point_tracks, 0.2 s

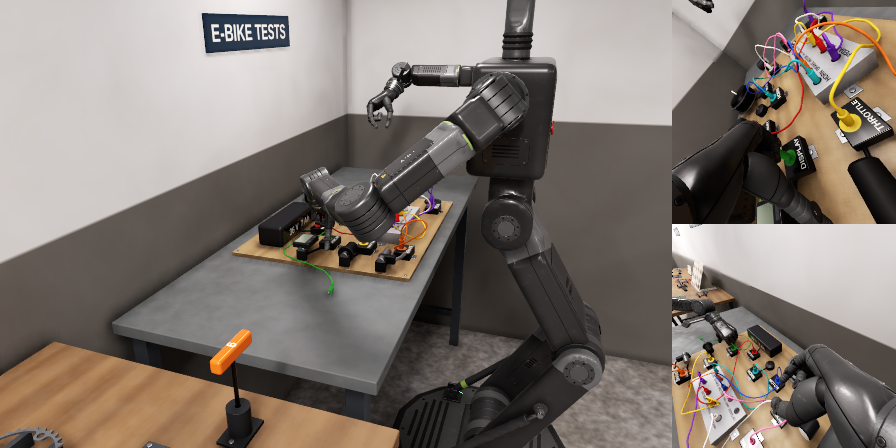R 155 -339 1761, 10 96 -24, -99 7 -14, 12, tips 15 28 124, 15 66 125, 6 43 74, -10 40 66, -21 39 59. L -30 35 1479, -11 90 43, -23 40 -89, 58, tips 39 31 113, 21 -42 63, 6 -41 64, -10 -37 59, -21 -38 54. Base. Camera 1421, -2 -94 -35
0: (376.0, 92.3, 1.791)
1: (384.9, 123.8, 1.764)
2: (375.7, 124.2, 1.759)
3: (0.015, 0.028, 0.124)
4: (0.015, 0.066, 0.125)
5: (0.006, 0.043, 0.074)
6: (-0.010, 0.040, 0.066)
7: (-0.021, 0.039, 0.059)
10: (329.0, 196.6, 1.427)
11: (321.2, 240.8, 1.444)
12: (328.0, 229.5, 1.513)
13: (0.039, 0.031, 0.113)
14: (0.021, -0.042, 0.063)
15: (0.006, -0.041, 0.064)
16: (-0.010, -0.037, 0.059)
17: (-0.021, -0.038, 0.054)
base: (0.000, 0.000, 0.000)

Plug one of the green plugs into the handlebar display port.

0: (376.0, 92.3, 1.790)
1: (384.9, 123.7, 1.763)
2: (375.7, 124.2, 1.759)
3: (0.015, 0.027, 0.124)
4: (0.015, 0.067, 0.125)
7: (-0.021, 0.040, 0.059)
10: (328.8, 198.1, 1.428)
11: (321.1, 242.3, 1.445)
12: (327.9, 231.0, 1.514)
13: (0.040, 0.031, 0.112)
15: (0.005, -0.040, 0.064)
16: (-0.010, -0.038, 0.059)
17: (-0.021, -0.038, 0.055)
